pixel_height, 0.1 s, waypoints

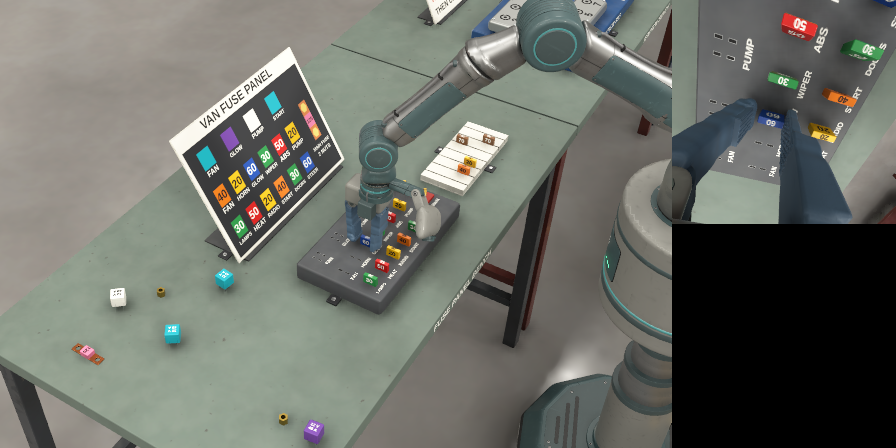R 83 1285 1369, -1 100 0, 85 0 -53, 34. Base. Camera 1346, 0 67 74, 100 0 0

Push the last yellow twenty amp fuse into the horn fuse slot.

R373235079501500500500 B500500500
